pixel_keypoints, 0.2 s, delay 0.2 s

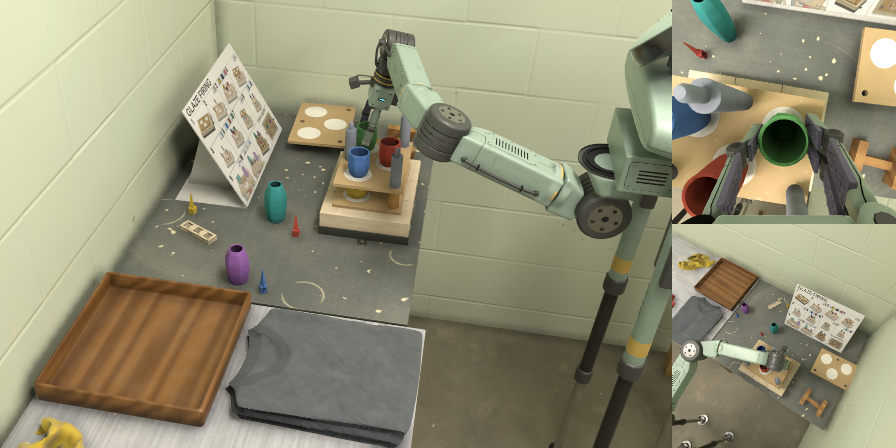R 79 -232 1991, -27 78 57, 2 -59 81, 53. Base. Camera 1158, 3 -81 -59

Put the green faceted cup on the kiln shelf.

R544302500530376497530351503 B500500500
